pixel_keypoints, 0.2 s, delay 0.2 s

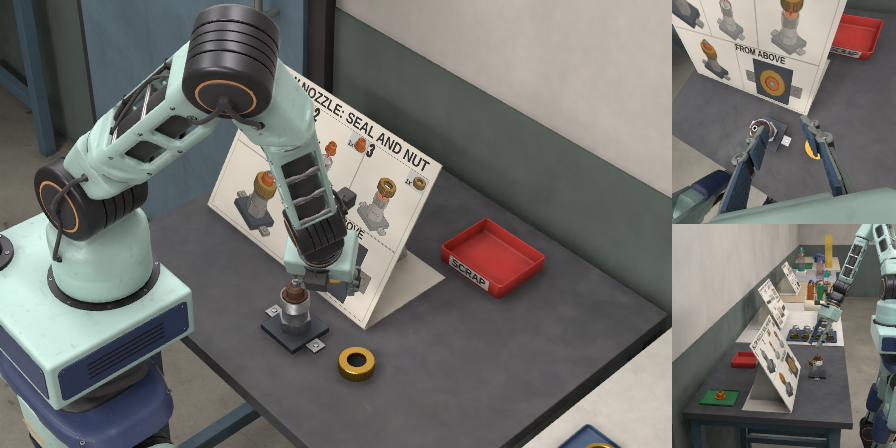R -12 88 1705, 6 32 95, 98 14 -11, 56. Base. Camera 2111, 3 -76 -65

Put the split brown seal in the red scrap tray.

R478551505447582500497579510 B500500500
